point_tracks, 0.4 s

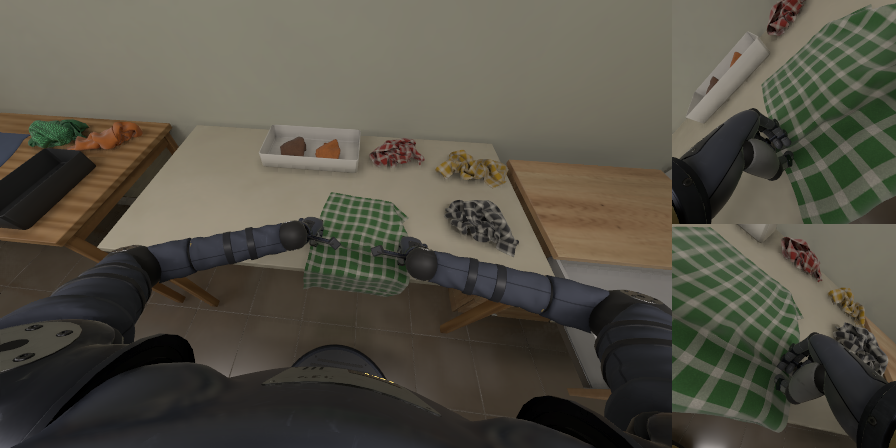R 206 113 718, 0 57 82, 28 -79 55, 7, tips 16 39 121, 20 60 123, 4 64 123, -13 63 121, -28 65 109. L -65 58 756, 0 57 82, -25 80 -55, 10, tips 16 -38 121, 21 -61 124, 4 -65 124, -13 -63 122, -28 -65 109. Base. Head 8 55. Camera 1466, 0 -57 -82
0: (409.8, 239.3, 0.619)
1: (398.8, 262.1, 0.710)
2: (399.8, 254.7, 0.725)
3: (0.016, 0.039, 0.121)
4: (0.020, 0.060, 0.123)
5: (0.004, 0.064, 0.123)
6: (-0.013, 0.063, 0.121)
7: (-0.028, 0.065, 0.109)
10: (312.7, 219.6, 0.657)
11: (314.4, 243.9, 0.748)
12: (317.0, 236.5, 0.764)
13: (0.016, -0.038, 0.121)
14: (0.021, -0.061, 0.124)
15: (0.004, -0.065, 0.124)
16: (-0.013, -0.063, 0.122)
17: (-0.028, -0.065, 0.109)
base: (0.000, 0.000, 0.000)
head: (0.139, 0.960)

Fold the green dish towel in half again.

0: (409.8, 240.1, 0.622)
1: (398.7, 264.8, 0.709)
2: (400.2, 253.8, 0.732)
3: (0.015, 0.028, 0.124)
4: (0.020, 0.066, 0.126)
5: (0.004, 0.067, 0.126)
6: (-0.013, 0.066, 0.121)
7: (-0.028, 0.068, 0.109)
10: (312.8, 219.8, 0.659)
11: (313.9, 245.7, 0.746)
12: (317.5, 235.4, 0.769)
13: (0.015, -0.028, 0.125)
14: (0.021, -0.067, 0.125)
15: (0.004, -0.068, 0.125)
16: (-0.013, -0.067, 0.122)
17: (-0.028, -0.068, 0.109)
